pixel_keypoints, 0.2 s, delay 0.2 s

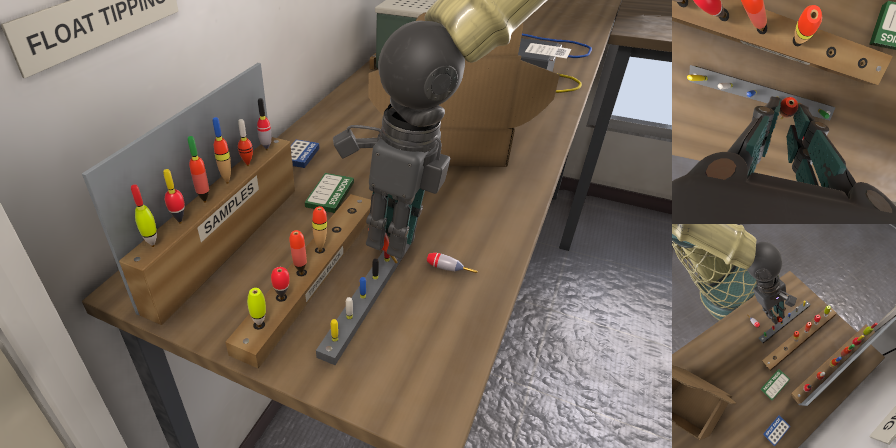R 73 12 699, -6 75 65, 47 -56 69, 21. Camera 1333, -3 -78 -62

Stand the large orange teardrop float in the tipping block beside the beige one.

R570379530527484542538463535
